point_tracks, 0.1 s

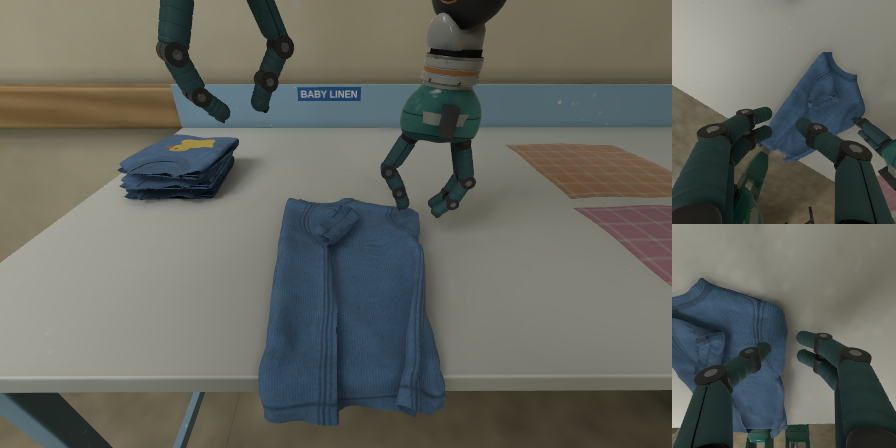R 116 -32 419, -5 83 55, 100 9 -4, 28, tips 0 -23 145, 12 22 147, -12 22 146. L -94 -121 292, 0 83 56, 82 -32 47, 26, tips 0 22 146, 12 -21 147, -12 -21 146. Base. Head 0 34. Camera 1057, 0 -83 -56
0: (440.8, 109.0, 0.352)
1: (402.0, 198.1, 0.420)
2: (437.0, 201.2, 0.418)
3: (0.000, -0.023, 0.145)
4: (0.012, 0.022, 0.147)
5: (-0.012, 0.022, 0.146)
10: (207.5, -74.9, 0.225)
11: (259.2, 94.4, 0.303)
12: (212.7, 100.3, 0.282)
13: (0.000, 0.022, 0.146)
14: (0.012, -0.021, 0.147)
15: (-0.012, -0.021, 0.146)
base: (0.000, 0.000, 0.000)
head: (0.001, 0.599)

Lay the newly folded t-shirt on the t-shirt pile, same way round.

0: (438.2, 117.5, 0.358)
1: (400.2, 204.0, 0.426)
2: (434.9, 207.1, 0.424)
3: (0.000, -0.024, 0.146)
5: (-0.012, 0.022, 0.147)
10: (207.6, -75.2, 0.225)
11: (259.2, 94.2, 0.303)
12: (212.7, 100.1, 0.282)
13: (0.000, 0.022, 0.145)
14: (0.012, -0.021, 0.146)
head: (0.001, 0.597)
